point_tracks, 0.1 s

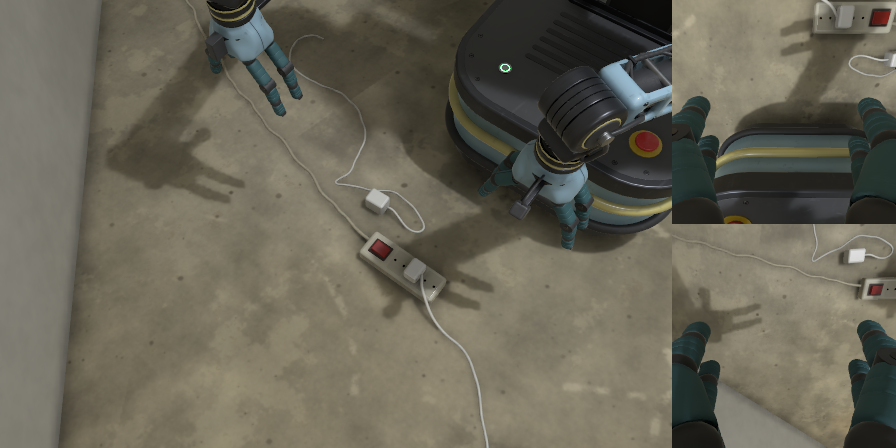R -121 -217 872, 7 42 90, 77 55 -32, 112, tips 19 -66 131, 19 66 131, -19 66 131, -19 -66 131. L 272 -26 809, 7 42 90, -77 -55 32, 112, tips 19 66 131, 19 -66 131, -19 -66 131, -19 66 131. Camera 1020, -7 -42 -90
0: (235.5, 18.1, 0.763)
1: (222.4, 57.2, 0.893)
2: (286.8, 98.8, 0.851)
3: (0.019, -0.066, 0.131)
4: (0.019, 0.066, 0.131)
5: (-0.019, 0.066, 0.131)
6: (-0.019, -0.066, 0.131)
10: (554.9, 159.1, 0.701)
11: (491.0, 179.1, 0.830)
12: (574.7, 230.5, 0.788)
13: (0.019, 0.066, 0.131)
14: (0.019, -0.066, 0.131)
15: (-0.019, -0.066, 0.131)
16: (-0.019, 0.066, 0.131)

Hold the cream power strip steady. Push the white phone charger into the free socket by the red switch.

0: (242.1, 18.1, 0.762)
1: (232.0, 61.1, 0.888)
2: (286.8, 96.4, 0.852)
3: (0.019, -0.054, 0.131)
4: (0.019, 0.054, 0.131)
5: (-0.019, 0.054, 0.131)
6: (-0.019, -0.054, 0.131)
10: (555.5, 160.5, 0.698)
11: (492.2, 178.7, 0.827)
12: (570.1, 231.3, 0.788)
13: (0.019, 0.061, 0.131)
14: (0.019, -0.061, 0.131)
15: (-0.019, -0.061, 0.131)
16: (-0.019, 0.061, 0.131)
